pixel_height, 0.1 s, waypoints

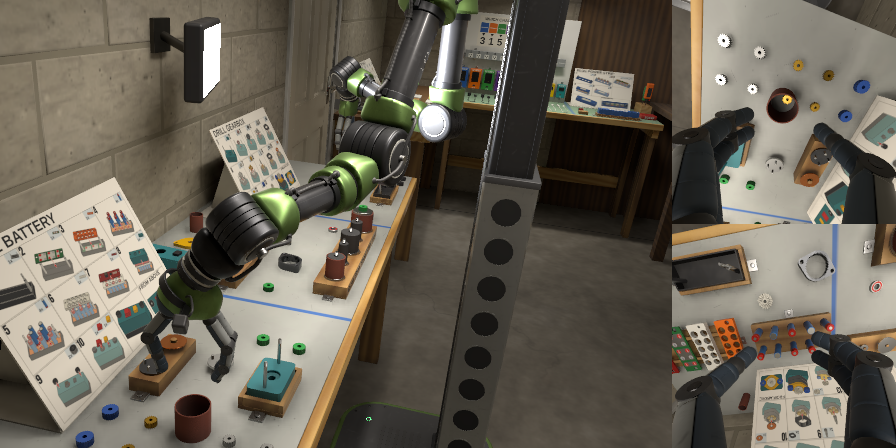R 66 439 1847, 0 100 0, -29 0 -96, 60, tips 0 -39 145, 12 38 147, -12 38 147. L -172 524 734, 0 100 0, -100 0 3, 65, tips 0 42 145, 12 -41 146, -12 -40 147. Base. Camera 648, 3 36 93, 100 -8 0

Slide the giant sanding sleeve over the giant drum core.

R345142209500501499499t500501500i500500500m500500500 L190371111500500500501t500500500i500499500m500500500 B500500500
